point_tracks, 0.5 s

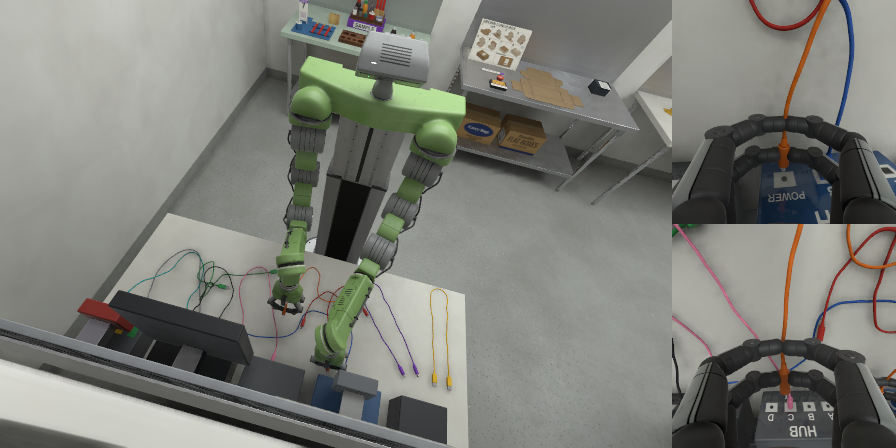R -170 283 1051, -17 66 73, 96 27 -2, 0, tips 19 -7 131, 18 5 130, -18 10 129, -18 -10 129. L -22 456 1023, -3 60 80, 97 20 -11, 0, tips 19 5 130, 18 -4 130, -18 -10 129, -18 11 129. Base. Camera 1124, 14 -57 -81
0: (287.3, 287.5, 0.963)
1: (282.7, 304.6, 1.051)
2: (288.3, 306.2, 1.050)
3: (0.019, -0.007, 0.131)
4: (0.018, 0.005, 0.130)
5: (-0.018, 0.010, 0.129)
6: (-0.018, -0.010, 0.129)
10: (329.2, 349.7, 0.927)
11: (331.4, 360.3, 1.022)
12: (325.6, 358.8, 1.024)
13: (0.019, 0.005, 0.130)
14: (0.018, -0.004, 0.130)
15: (-0.018, -0.010, 0.129)
16: (-0.018, 0.011, 0.129)
base: (0.000, 0.000, 0.000)

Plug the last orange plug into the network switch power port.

0: (287.4, 287.4, 0.963)
1: (282.7, 304.5, 1.051)
2: (288.3, 306.0, 1.050)
3: (0.018, 0.016, 0.110)
4: (0.018, -0.028, 0.097)
5: (-0.018, -0.021, 0.101)
6: (-0.018, 0.021, 0.101)
10: (329.5, 350.2, 0.926)
11: (331.7, 360.7, 1.020)
12: (325.9, 359.3, 1.023)
13: (0.018, -0.015, 0.111)
14: (0.018, 0.028, 0.099)
15: (-0.018, 0.021, 0.102)
16: (-0.018, -0.021, 0.101)
